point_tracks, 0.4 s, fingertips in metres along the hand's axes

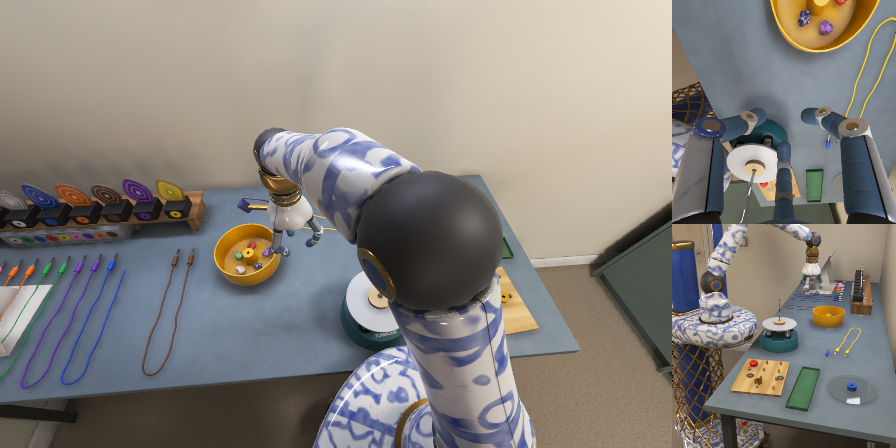R -93 40 652, 0 63 78, 55 -65 52, 46, tips 0 -31 146, 27 16 147, -26 15 146. Base. Head 19 52. Camera 753, 0 -61 -79
0: (287.5, 205.4, 0.558)
1: (285.3, 250.5, 0.635)
2: (303.2, 231.0, 0.669)
3 thumb: (0.000, -0.031, 0.146)
4 index: (0.027, 0.016, 0.147)
5 middle: (-0.026, 0.015, 0.146)
base: (0.000, 0.000, 0.000)
head: (0.328, 0.909)

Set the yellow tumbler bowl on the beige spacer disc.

0: (253.0, 204.7, 0.615)
1: (254.3, 246.1, 0.692)
2: (272.7, 227.7, 0.727)
3 thumb: (0.000, -0.032, 0.147)
4 index: (0.028, 0.016, 0.147)
5 middle: (-0.027, 0.016, 0.146)
